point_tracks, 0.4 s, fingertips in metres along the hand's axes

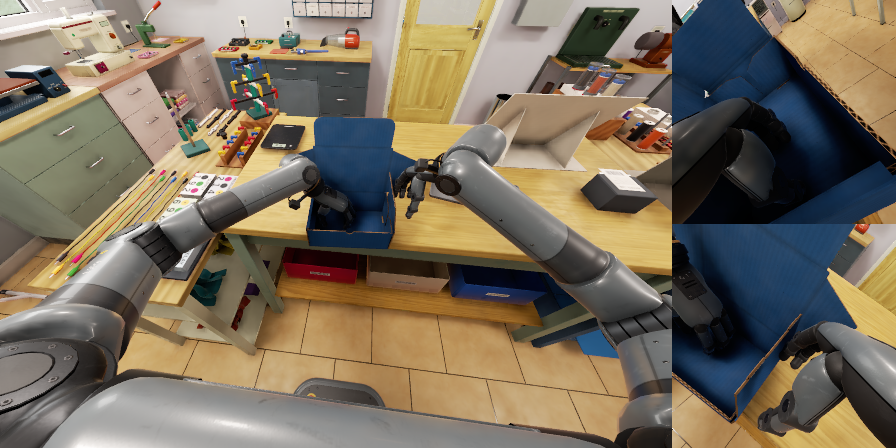R 181 -57 593, -20 74 65, -12 -67 73, 69, tips 18 4 124, 27 90 125, 6 90 125, -16 89 121. L -1 -2 712, -1 64 77, -100 -3 1, 50, tips 17 -13 124, 26 -79 124, 6 -80 124, -16 -81 121. Base. Head 7 50. Camera 563, 0 -64 -77
0: (424.0, 159.8, 0.516)
1: (409.6, 212.2, 0.561)
2: (398.1, 191.9, 0.626)
3 thumb: (0.018, 0.004, 0.124)
4 index: (0.027, 0.090, 0.125)
5 middle: (0.006, 0.090, 0.125)
6 ring: (-0.016, 0.089, 0.121)
10: (334.8, 194.5, 0.620)
11: (323.6, 222.0, 0.713)
12: (345.6, 222.6, 0.712)
13 thumb: (0.017, -0.013, 0.124)
14 index: (0.026, -0.079, 0.124)
15 middle: (0.006, -0.080, 0.124)
16 ring: (-0.016, -0.081, 0.121)
base: (0.000, 0.000, 0.000)
head: (0.114, 0.877)

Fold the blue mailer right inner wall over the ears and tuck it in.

0: (407.2, 160.7, 0.516)
1: (406.3, 212.5, 0.566)
2: (385.0, 194.2, 0.624)
3 thumb: (0.017, 0.004, 0.124)
4 index: (0.027, 0.089, 0.125)
10: (333.6, 199.7, 0.635)
11: (322.5, 226.2, 0.727)
12: (344.0, 226.9, 0.726)
13 thumb: (0.016, -0.015, 0.123)
14 index: (0.027, -0.080, 0.125)
15 middle: (0.006, -0.081, 0.124)
16 ring: (-0.015, -0.081, 0.121)
base: (0.000, 0.000, -0.001)
